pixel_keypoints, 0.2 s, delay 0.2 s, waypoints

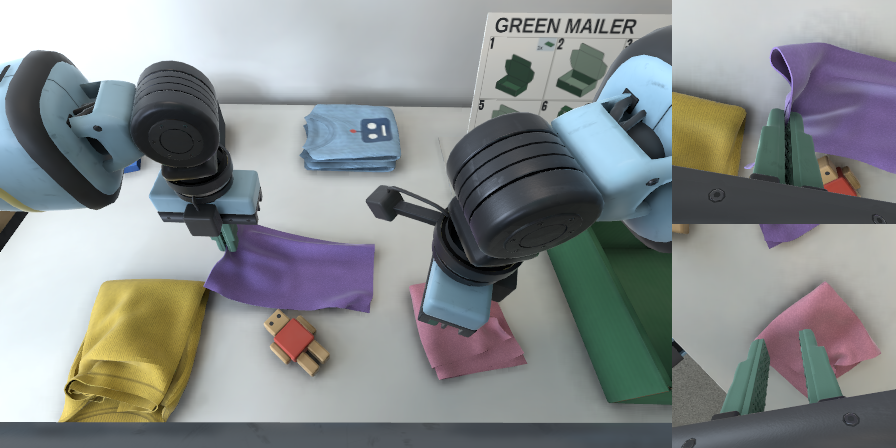R 114 91 386, 0 55 84, 34 -79 51, 26. L -153 24 466, -5 59 81, 100 3 4, 2. Base. Head 0 54. Camera 1257, 0 -58 -81

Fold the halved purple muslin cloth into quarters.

R631542498593641499599587499 L374422472400515478387514477 B500500500
